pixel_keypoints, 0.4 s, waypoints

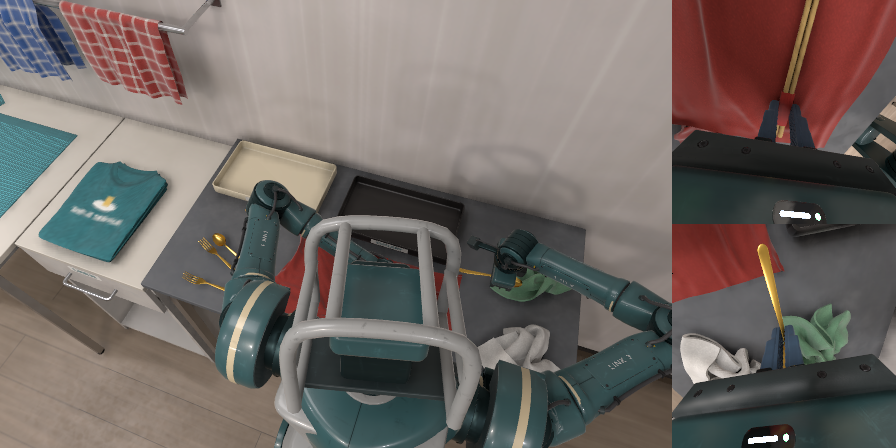R 403 131 1120, 10 39 91, 30 -89 35, 5. L 108 232 1172, 3 55 83, -28 81 -52, 17. Base. Camera 1122, -3 -56 -83

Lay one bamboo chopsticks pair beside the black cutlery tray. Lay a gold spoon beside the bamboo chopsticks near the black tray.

R670554500657581501658571499 L542599496537642493542615499
